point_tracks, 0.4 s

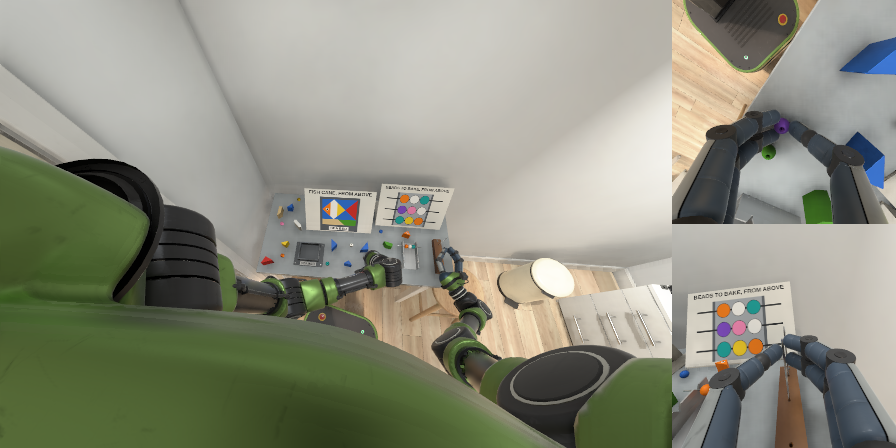R 448 110 898, 7 -90 42, 100 7 -1, 1, tips 0 -10 146, 12 8 147, -12 8 147. L 144 195 951, 0 44 90, -44 -81 39, 9, tips 0 13 145, 12 -13 147, -12 -12 146. Base. Camera 957, 0 -44 -90
0: (451.1, 280.9, 0.847)
1: (444.2, 250.3, 0.898)
2: (449.4, 250.7, 0.898)
3: (0.000, -0.010, 0.146)
4: (0.012, 0.008, 0.147)
5: (-0.012, 0.008, 0.147)
10: (373.3, 261.0, 0.843)
11: (367.2, 266.0, 0.957)
12: (370.6, 272.0, 0.945)
13: (0.000, 0.013, 0.145)
14: (0.012, -0.013, 0.147)
15: (-0.012, -0.012, 0.146)
base: (0.000, 0.000, 0.000)

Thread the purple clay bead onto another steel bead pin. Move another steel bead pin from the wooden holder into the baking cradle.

0: (451.2, 280.9, 0.847)
1: (442.6, 250.2, 0.898)
2: (451.1, 250.9, 0.898)
3: (0.000, -0.016, 0.146)
4: (0.012, 0.015, 0.146)
5: (-0.012, 0.015, 0.146)
10: (373.1, 261.2, 0.844)
11: (367.6, 267.2, 0.956)
12: (370.0, 271.4, 0.948)
13: (0.000, 0.009, 0.144)
14: (0.012, -0.010, 0.145)
15: (-0.012, -0.010, 0.146)
